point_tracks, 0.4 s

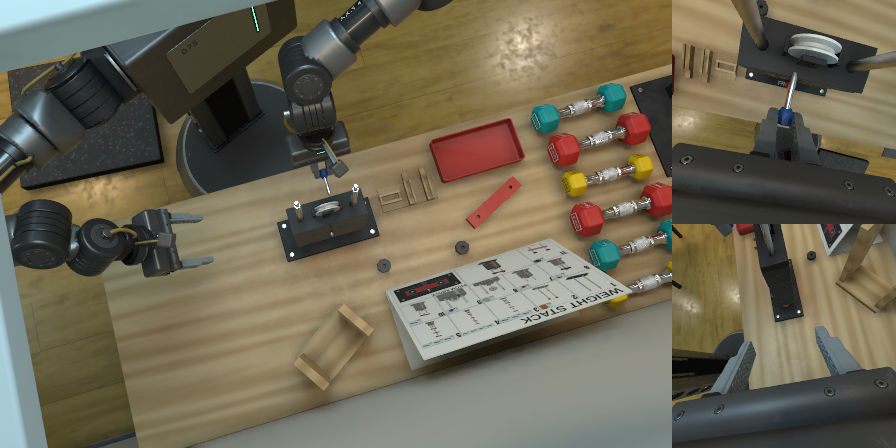R -256 30 1036, 61 -4 79, 28 94 -17, 72. L -27 -108 1102, 6 40 91, -96 28 -5, 16. Base. Camera 1311, 0 -18 -98
0: (142.9, 242.9, 0.941)
1: (193.6, 215.8, 1.044)
2: (205.3, 262.0, 1.028)
10: (315.9, 136.6, 0.992)
11: (313.1, 171.6, 1.101)
12: (330.2, 166.8, 1.103)
base: (0.000, 0.000, 0.000)

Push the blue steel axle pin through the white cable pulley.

0: (143.3, 242.4, 0.941)
1: (194.0, 215.3, 1.044)
2: (205.7, 261.5, 1.028)
10: (310.6, 139.0, 0.991)
11: (311.7, 173.1, 1.100)
12: (321.5, 170.3, 1.101)
